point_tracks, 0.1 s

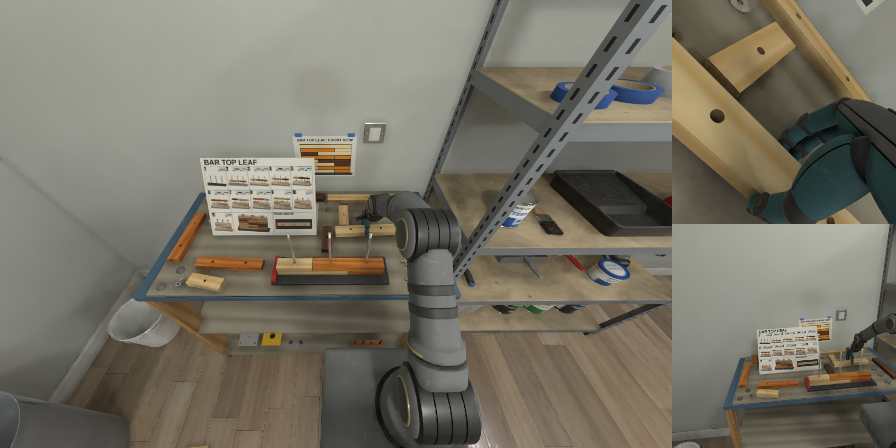R 117 20 886, 0 78 63, -4 -63 78, 35, tips 13 15 104, 18 62 105, 4 63 105. Base. Head 0 47. Camera 712, 0 -68 -73
0: (367.2, 202.7, 0.811)
1: (365.6, 232.6, 0.864)
2: (363.5, 223.7, 0.907)
3: (0.013, 0.015, 0.104)
4: (0.018, 0.062, 0.105)
5: (0.004, 0.063, 0.105)
base: (0.000, 0.000, 0.000)
head: (0.000, 0.819)

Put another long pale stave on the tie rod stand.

0: (367.5, 199.2, 0.798)
1: (365.6, 228.5, 0.858)
2: (364.0, 222.0, 0.890)
3: (0.014, 0.038, 0.099)
4: (0.018, 0.047, 0.102)
5: (0.003, 0.054, 0.102)
